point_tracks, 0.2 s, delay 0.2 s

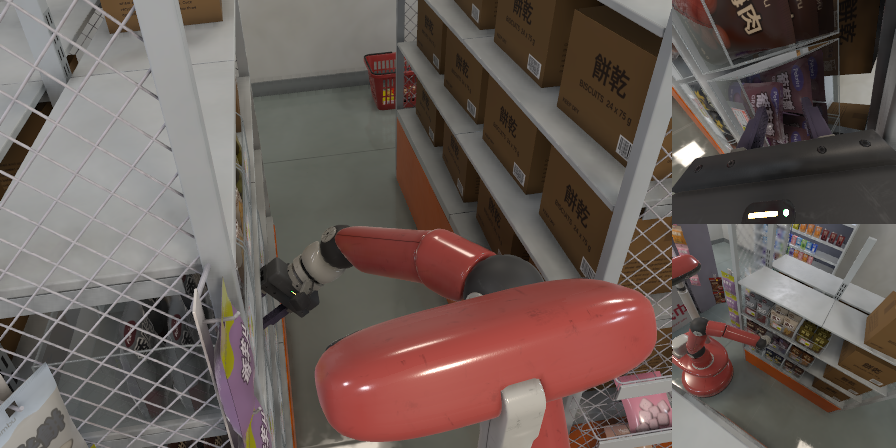R -156 171 1080, -75 59 29, -65 -57 -51, 47. Camera 917, -6 -79 -60
0: (297.9, 279.1, 1.044)
1: (263.3, 324.4, 1.097)
2: (237.1, 306.6, 1.063)

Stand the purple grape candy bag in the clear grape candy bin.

0: (319.2, 263.1, 1.028)
1: (282.3, 310.3, 1.081)
2: (252.8, 286.9, 1.039)
